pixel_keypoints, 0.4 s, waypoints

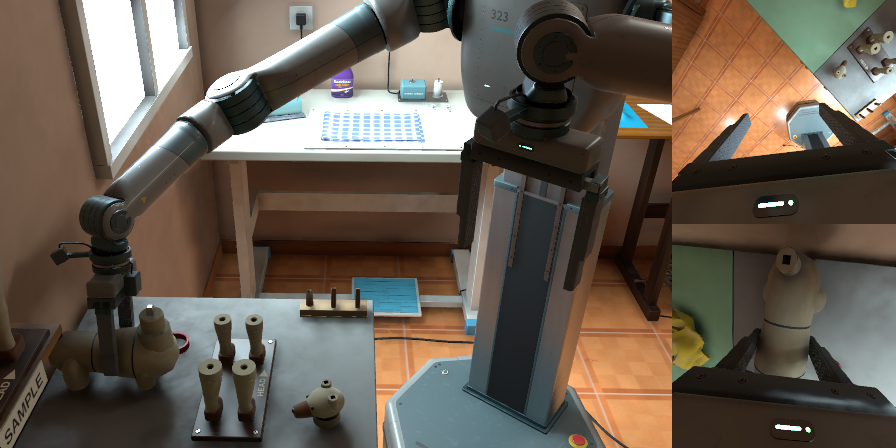R -390 238 1238, -1 96 28, 2 -28 96, 85. L 217 38 820, 0 85 53, -77 -33 54, 128. Base. Camera 920, 0 -85 -52

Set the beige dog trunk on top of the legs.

R293536456308649463303618455 L694410501626513501739578501 B500500500
